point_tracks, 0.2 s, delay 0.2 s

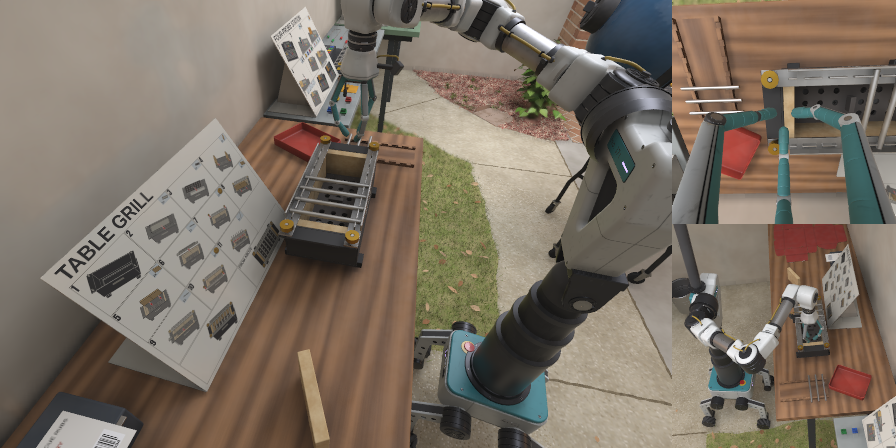R 46 -230 851, -4 70 71, -69 50 -53, 24, tips 0 -19 200, 16 10 199, -16 9 199. Base. Camera 1462, 3 -71 -70
0: (357.1, 85.1, 0.766)
1: (358.9, 129.1, 0.863)
2: (347.3, 135.3, 0.840)
3: (0.000, -0.019, 0.200)
4: (0.016, 0.010, 0.199)
5: (-0.016, 0.009, 0.199)
base: (0.000, 0.000, 0.000)

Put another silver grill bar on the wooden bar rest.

0: (340.8, 111.9, 0.683)
1: (341.1, 156.5, 0.782)
2: (336.5, 167.2, 0.751)
5: (-0.016, 0.009, 0.200)
